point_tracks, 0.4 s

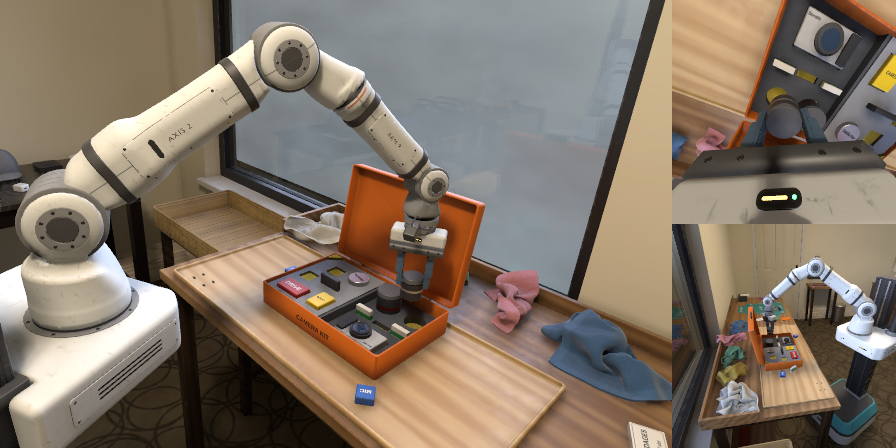R 166 121 1021, -6 92 39, -95 -17 25, 47. Camera 645, 5 -92 -39
0: (418.7, 228.1, 0.974)
1: (427.3, 282.1, 1.012)
2: (396.4, 276.1, 1.029)

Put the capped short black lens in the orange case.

0: (423.6, 252.0, 0.994)
1: (430.0, 303.3, 1.034)
2: (403.9, 298.2, 1.048)
